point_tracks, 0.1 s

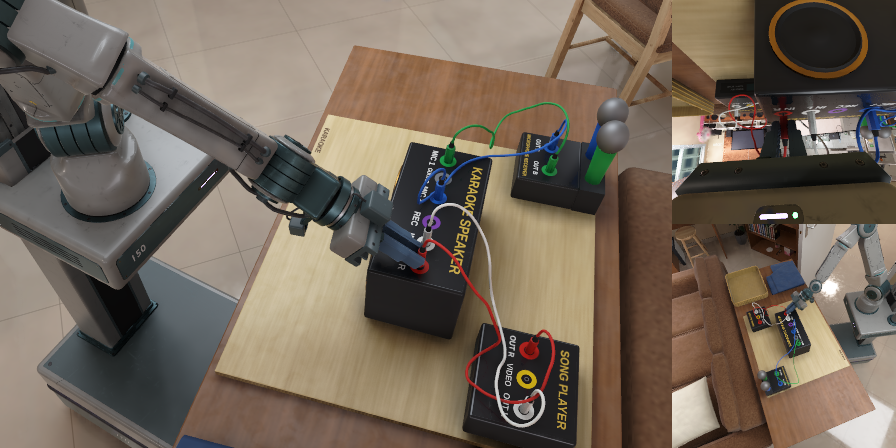R 109 42 840, 80 49 35, 19 -75 63, 11. Base. Camera 845, 0 -63 -77
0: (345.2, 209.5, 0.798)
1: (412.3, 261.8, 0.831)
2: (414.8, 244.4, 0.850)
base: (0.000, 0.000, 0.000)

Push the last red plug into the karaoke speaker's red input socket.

0: (345.4, 215.2, 0.807)
1: (412.0, 263.7, 0.843)
2: (413.6, 252.4, 0.856)
